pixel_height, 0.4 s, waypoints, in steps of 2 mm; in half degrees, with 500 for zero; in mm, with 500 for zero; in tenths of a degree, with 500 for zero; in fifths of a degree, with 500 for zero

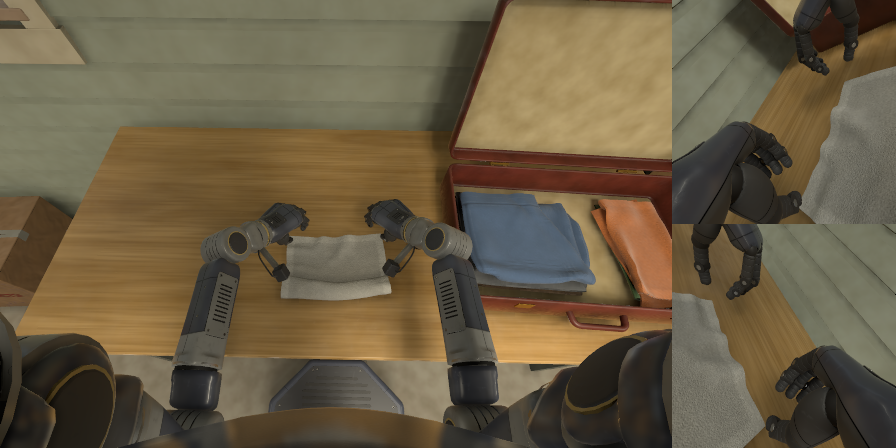R 106 688 380, -7 97 25, -62 -24 75, 28, tips 15 25 124, 21 68 125, 4 68 125, -12 69 122, -28 71 109. L -102 692 372, 7 97 25, -63 24 -74, 28, tips 15 -25 124, 21 -69 125, 4 -68 125, -13 -69 122, -27 -71 110. Base. Head 1 60. Camera 1560, 0 87 50, 100 0 0

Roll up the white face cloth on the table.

R371231421472540498499t500500500i499500500m500500500l500500500 L303233422473461502501t500500500i500500500m500499501l500499500 B500500500 E500499
